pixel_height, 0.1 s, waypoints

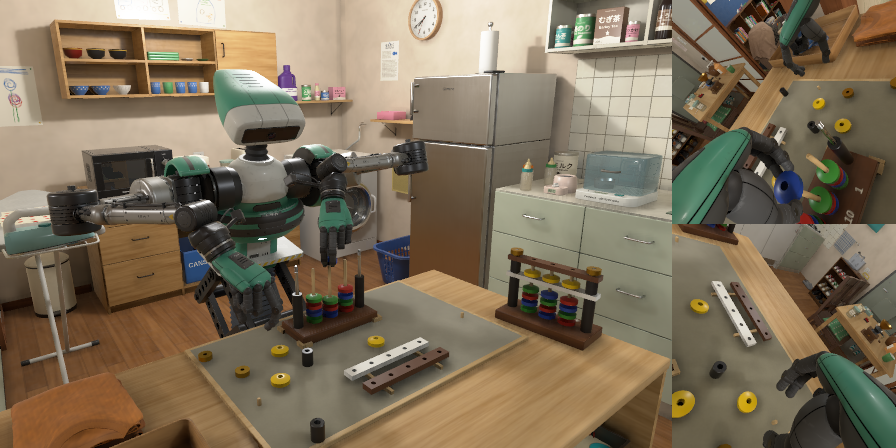R -157 409 811, 1 100 0, 91 -1 -41, 46, tips 15 16 124, 23 77 125, 7 77 126, -10 41 66, -21 39 59. L -25 375 1044, -1 100 0, -5 0 100, 31, tips 15 -24 124, 24 -68 125, 6 -70 125, -10 -43 56, -22 -41 51. Base. Camera 557, 0 27 96, 100 2 0

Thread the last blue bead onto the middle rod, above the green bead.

R256317148500500500501t500500500i501500500m500501500r500500500l500500500 L328284114500499500486t501486497i499508498m500507498r500500500l500500500 B500500500
